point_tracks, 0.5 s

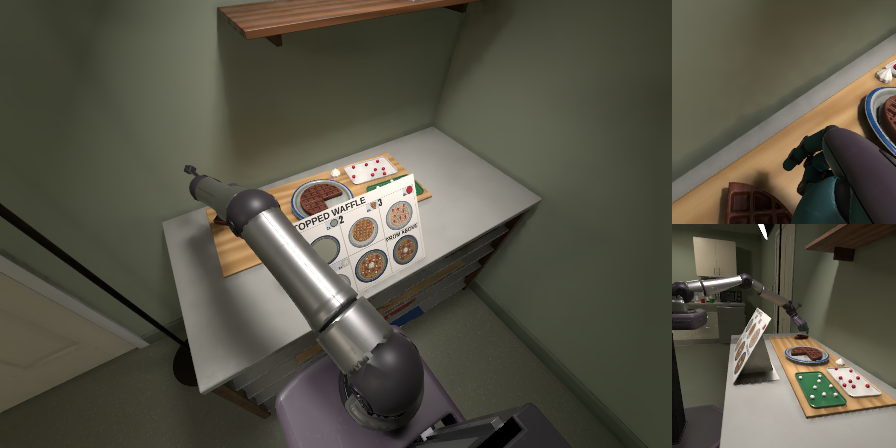R -394 -77 1019, -35 48 81, 58 -56 58, 42, tips 15 8 124, 15 85 125, 6 43 74, -9 40 66, -21 39 59. Base. Camera 806, 0 -65 -76
0: (230.4, 183.2, 0.922)
1: (222.2, 206.8, 1.001)
2: (235.6, 198.2, 1.037)
3: (0.015, 0.008, 0.124)
4: (0.015, 0.085, 0.125)
5: (0.006, 0.043, 0.074)
6: (-0.009, 0.040, 0.066)
7: (-0.021, 0.039, 0.059)
base: (0.000, 0.000, 0.000)

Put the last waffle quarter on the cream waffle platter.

0: (225.6, 187.0, 0.933)
1: (217.6, 210.5, 1.010)
2: (230.7, 201.6, 1.047)
4: (0.015, 0.085, 0.126)
6: (-0.010, 0.041, 0.067)
